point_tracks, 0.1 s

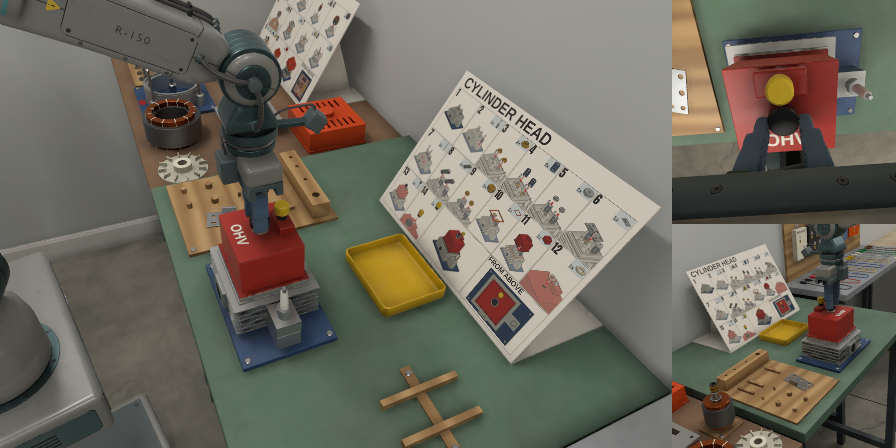R -115 -12 733, -5 75 66, 42 62 -67, 28. Base. Camera 1454, 5 -75 -66
0: (250.0, 143.9, 0.654)
1: (250.1, 204.9, 0.749)
2: (260.6, 225.2, 0.717)
base: (0.000, 0.000, 0.000)

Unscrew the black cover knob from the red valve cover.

0: (250.5, 144.4, 0.653)
1: (247.1, 210.5, 0.740)
2: (265.2, 220.6, 0.725)
